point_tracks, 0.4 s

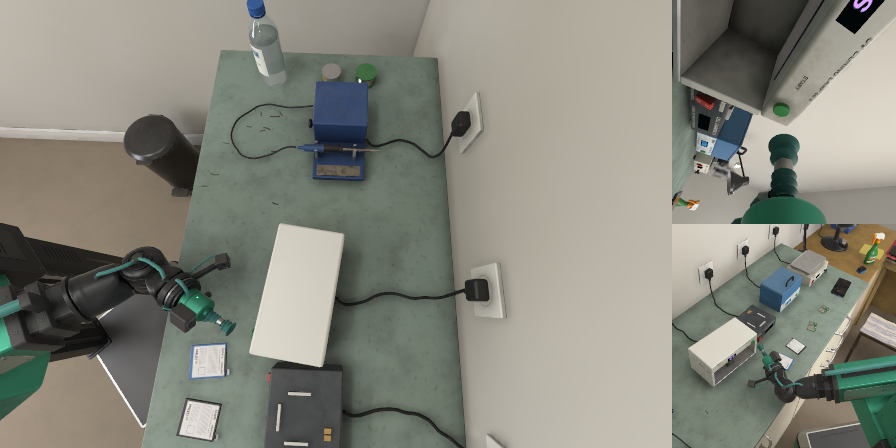R -174 175 458, 85 48 -20, 31 -78 -54, 40. Camera 600, 0 -28 -96
0: (176.7, 290.2, 0.482)
1: (228.3, 338.4, 0.474)
2: (232.1, 317.5, 0.442)

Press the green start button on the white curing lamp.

0: (189.7, 306.1, 0.472)
1: (251.2, 344.1, 0.469)
2: (252.9, 321.4, 0.438)
